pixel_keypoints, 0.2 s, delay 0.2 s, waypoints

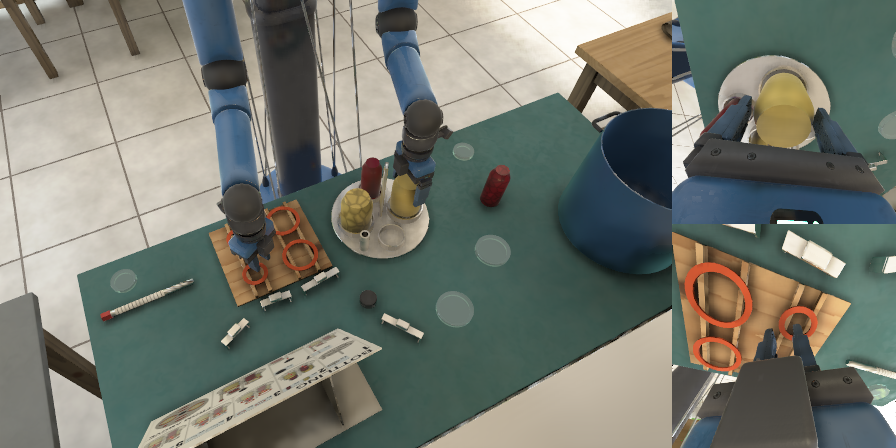R -177 82 1101, 1 55 84, -56 70 -45, 26. L 176 -91 1154, 0 55 83, 44 75 -50, 86. Base. Camera 1013, 0 -55 -83

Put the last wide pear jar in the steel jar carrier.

R415510500429541500416563500 L577399510581469511560427507 B500500500
